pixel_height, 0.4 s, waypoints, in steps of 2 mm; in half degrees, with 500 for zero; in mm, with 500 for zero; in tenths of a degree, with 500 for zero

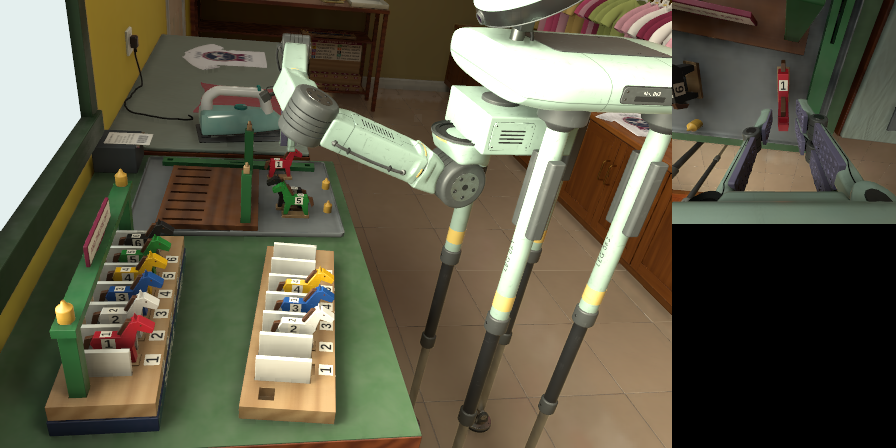R -66 573 1390, 0 100 0, -27 0 96, 30. Base. Camera 1524, 5 50 86, 99 -10 0

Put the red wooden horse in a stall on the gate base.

R288153459500500500500 B500500500
